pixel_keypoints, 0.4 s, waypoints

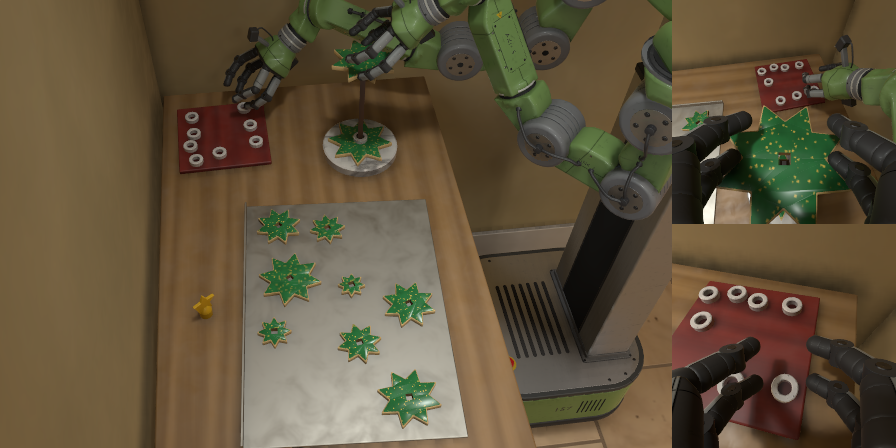R -208 -282 1630, -71 63 31, -39 -72 57, 38, tips 18 -27 147, 18 27 147, -18 27 146, -18 -27 146. L 44 -319 1408, -77 35 54, 9 -77 63, 62, tips 18 43 146, 18 -35 146, -18 -46 147, -18 48 146. Base. Camera 2013, 1 -63 -78

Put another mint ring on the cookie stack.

R442257512408326513400305510t500501500i500500499m500501500r500500500 L575207510524232511521276509t500500500i500501500m500510500r500490500 B500500500
